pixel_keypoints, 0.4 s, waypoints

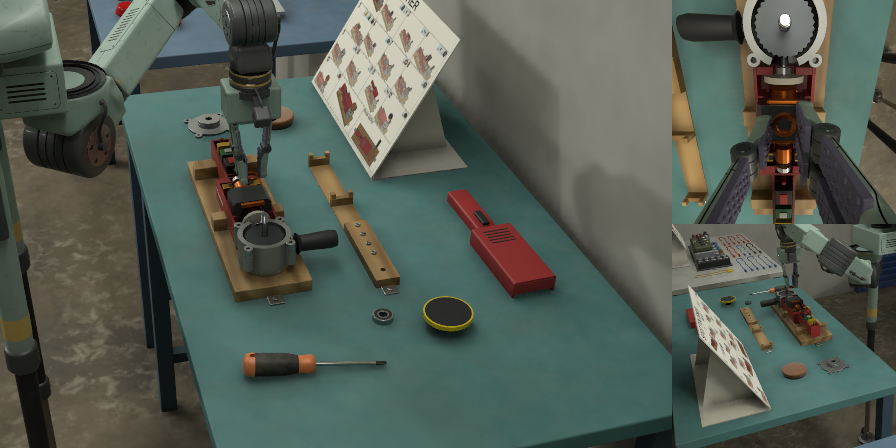R -134 -90 1626, -3 83 55, -96 14 -26, 20. Base. Camera 974, 3 -83 -55

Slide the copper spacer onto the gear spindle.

R426349460437451460418455462
